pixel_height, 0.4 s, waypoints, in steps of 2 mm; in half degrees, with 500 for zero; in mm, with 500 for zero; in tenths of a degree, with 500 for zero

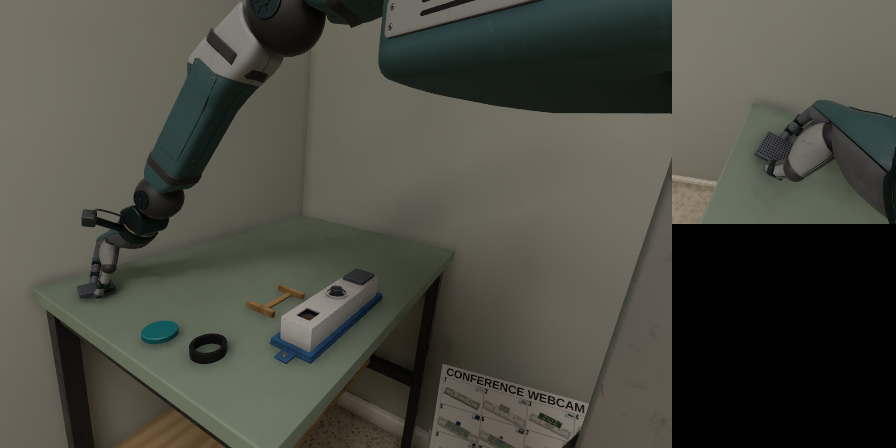R -432 318 595, -27 93 -24, -67 0 74, 25, tips 16 20 124, 16 74 125, 6 45 64. Base. Camera 1133, 2 26 96, 100 -8 0

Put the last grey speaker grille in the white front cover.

R095284407514478487485t499510498i501490498m500500500 B500500500
